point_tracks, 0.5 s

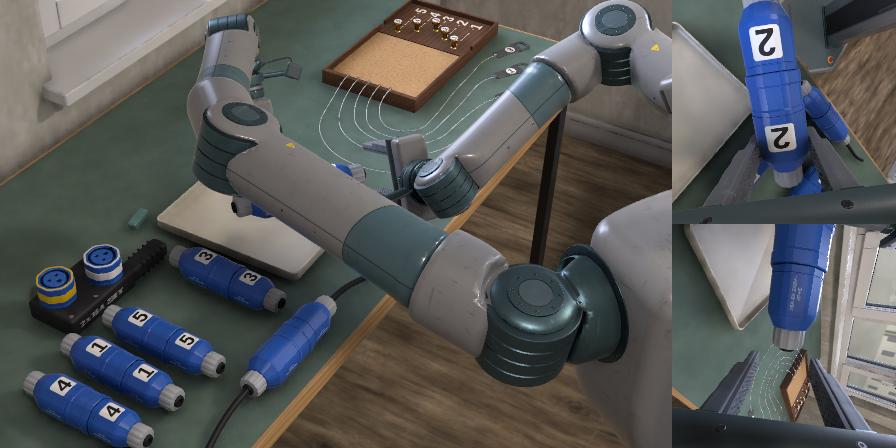R 65 -89 1813, -35 -14 93, -18 -96 -21, 66. L -111 -32 1751, 17 96 21, 34 15 -93, 57. Camera 1229, 0 -78 -63
0: (405.1, 175.9, 1.702)
1: (379.8, 193.8, 1.822)
2: (370.6, 142.4, 1.804)
10: (249.2, 127.6, 1.725)
11: (270.8, 206.0, 1.715)
12: (256.8, 199.6, 1.787)

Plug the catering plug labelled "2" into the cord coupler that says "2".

0: (429.3, 168.9, 1.714)
1: (402.7, 187.2, 1.835)
2: (393.8, 136.1, 1.817)
10: (236.5, 119.4, 1.757)
11: (245.0, 198.2, 1.771)
12: (243.3, 184.0, 1.833)
